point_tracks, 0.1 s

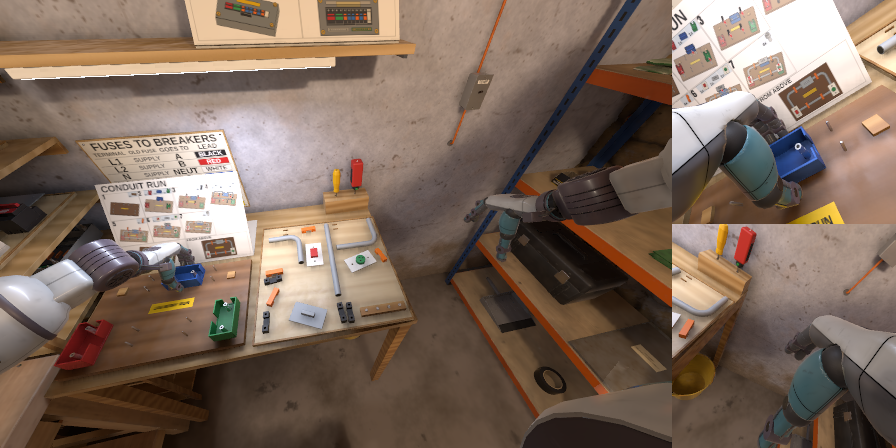R 416 30 624, 0 71 71, -14 -70 70, 119, tips 21 -14 152, 30 130 154, 6 130 155. L -484 160 708, 0 71 70, 19 69 -70, 70, tips 21 -13 153, 33 -103 155, 9 -104 154. Base. Head -8 45. Camera 1526, 0 -71 -71
0: (507.9, 200.3, 0.540)
1: (500.7, 253.7, 0.576)
2: (470.4, 216.9, 0.673)
3: (0.021, -0.014, 0.152)
4: (0.030, 0.130, 0.154)
5: (0.006, 0.130, 0.155)
10: (161.1, 249.9, 0.624)
11: (177.6, 286.3, 0.677)
12: (185.7, 262.1, 0.740)
13: (0.021, -0.013, 0.153)
14: (0.033, -0.103, 0.155)
15: (0.009, -0.104, 0.154)
base: (0.000, 0.000, 0.000)
head: (-0.136, 0.784)

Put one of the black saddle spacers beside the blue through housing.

0: (507.8, 200.3, 0.540)
1: (500.7, 253.7, 0.576)
2: (470.4, 216.9, 0.673)
10: (157.1, 245.4, 0.610)
11: (174.5, 282.5, 0.664)
12: (182.7, 258.9, 0.725)
13: (0.021, -0.014, 0.153)
14: (0.033, -0.102, 0.155)
15: (0.009, -0.102, 0.154)
